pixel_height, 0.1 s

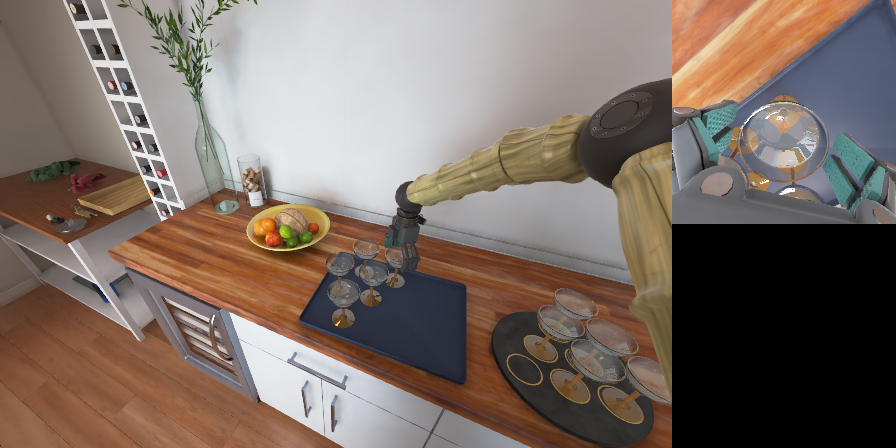R 211 582 661, -1 100 0, 25 0 -97, 112. Base. Camera 696, 0 56 83, 100 0 0

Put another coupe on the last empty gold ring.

R398259106500500500500 B500500500
